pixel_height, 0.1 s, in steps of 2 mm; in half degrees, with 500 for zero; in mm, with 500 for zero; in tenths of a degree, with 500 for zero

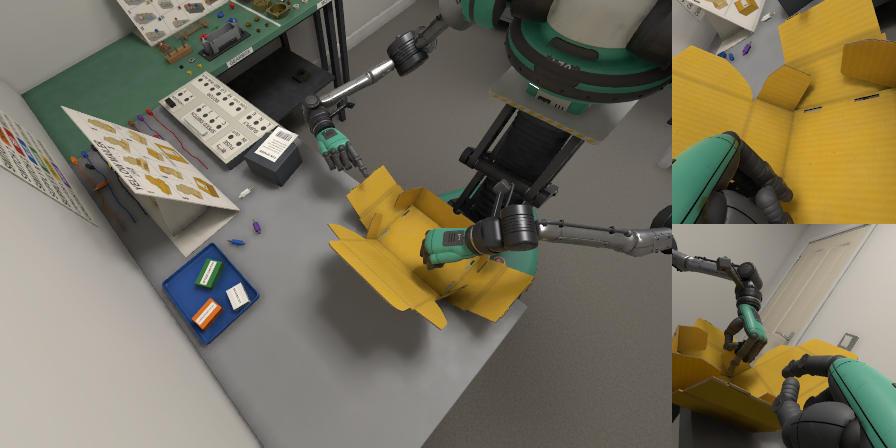R -32 679 524, 34 71 -62, 27 -70 -66, 0, tips 32 78 95, 29 111 121, 5 41 64, -10 38 58, -22 37 55. L 150 705 295, 0 100 -1, 97 0 -25, 0, tips 21 -44 80, 14 -66 128, 6 -43 74, -10 -40 66, -22 -39 60. Base. Camera 1559, -10 87 48, 99 12 0

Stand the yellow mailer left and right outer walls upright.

R351170446510512488500t500500500i500499500m500499501r500500500l500500500 L442246439500489502500t500500500i502511498m500500500r500500500l501500500
